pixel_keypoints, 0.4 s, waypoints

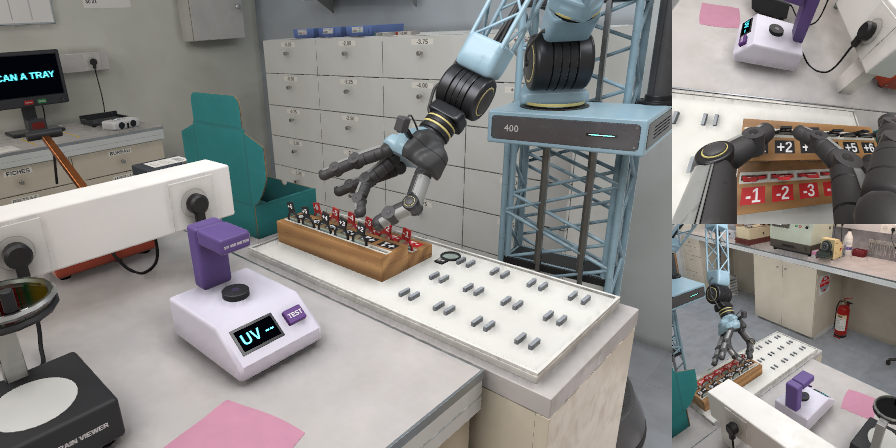R 65 -21 946, -61 79 -7, -64 -44 64, 24, tips 0 -25 176, 30 121 160, 0 22 178, -30 120 161. Camera 430, -5 -94 -35

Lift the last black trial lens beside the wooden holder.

R590389488575489504559478517t500499500i500504497m500501500r500506495
